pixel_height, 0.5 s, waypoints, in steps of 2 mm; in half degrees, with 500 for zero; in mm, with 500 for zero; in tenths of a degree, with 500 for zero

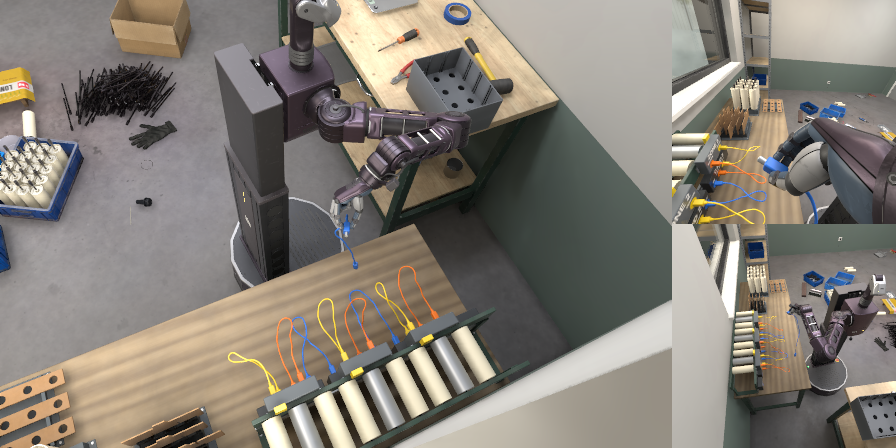R 103 1015 564, 1 82 -57, -100 0 -2, 10, tips 12 26 105, 19 49 105, 5 49 105, -8 36 47, -19 35 43. Base. Camera 2232, 7 87 49, 100 -8 0

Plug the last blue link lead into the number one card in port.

R345223608500500500490t503515496i498489495m500495497r500500500l500500500 B500500500
